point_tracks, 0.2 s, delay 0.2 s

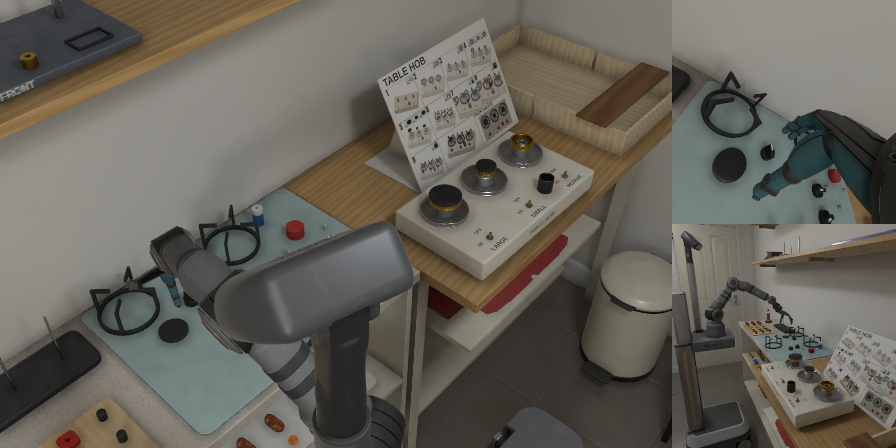R -313 118 1417, 2 74 67, -35 -63 70, 76, tips 12 -5 105, 18 83 105, 4 83 105. Base. Camera 1159, -3 -75 -66
0: (160.6, 239.3, 1.336)
1: (176.6, 302.2, 1.384)
2: (166.9, 267.9, 1.451)
3: (0.012, -0.005, 0.105)
4: (0.018, 0.083, 0.105)
5: (0.004, 0.083, 0.105)
base: (0.000, 0.000, 0.000)

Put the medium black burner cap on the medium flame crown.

0: (161.1, 239.2, 1.336)
1: (177.0, 302.1, 1.384)
2: (167.1, 267.7, 1.451)
5: (0.004, 0.084, 0.105)
base: (0.004, 0.014, -0.001)
